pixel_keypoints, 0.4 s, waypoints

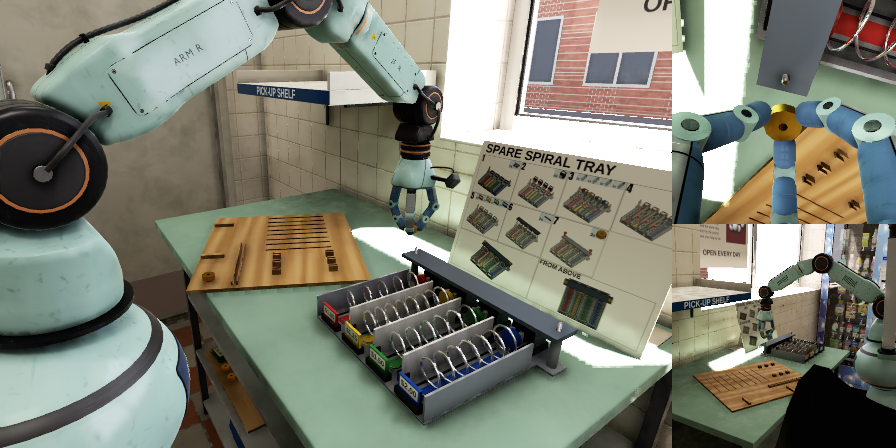R 161 4 903, 1 94 35, -96 10 -25, 21, tips 0 -19 146, 16 9 146, -16 10 146. Base. Camera 451, 0 -94 -35

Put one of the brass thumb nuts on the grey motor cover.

R583430491585510491575513490t500508497i492493496m509493496 B500500500
